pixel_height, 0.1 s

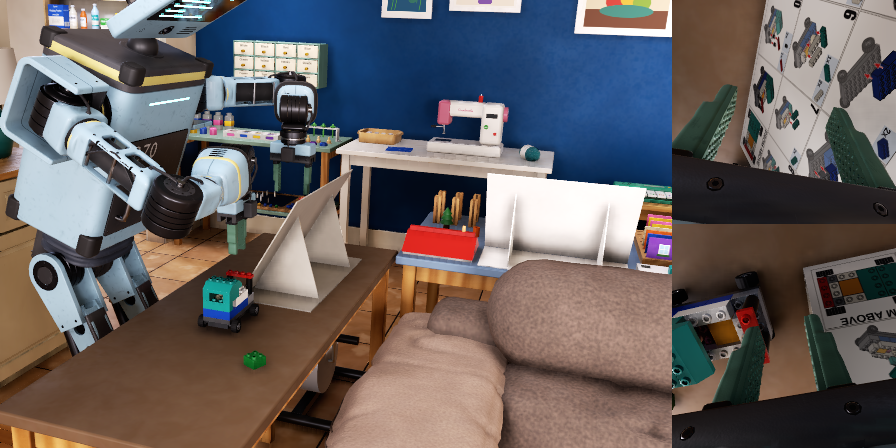R -214 508 1547, 1 100 0, 30 0 95, 32. L -101 418 1786, 0 100 0, 95 0 -31, 70. Base. Camera 655, 1 28 96, 100 -4 0

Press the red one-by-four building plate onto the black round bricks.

R234231168500500500527 L291187237 B500500500
